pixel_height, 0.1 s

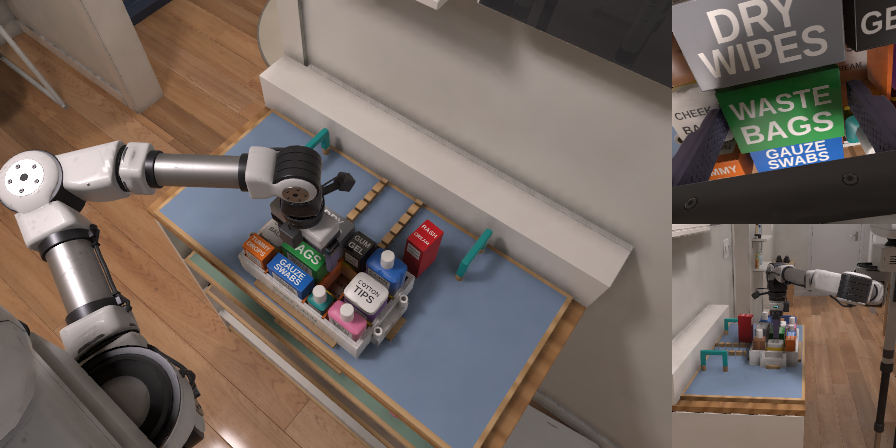R -70 794 418, 0 100 0, 77 0 -63, 95. Base. Camera 908, -2 86 51, 100 3 0

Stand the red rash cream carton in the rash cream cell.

R308240138 B500500500
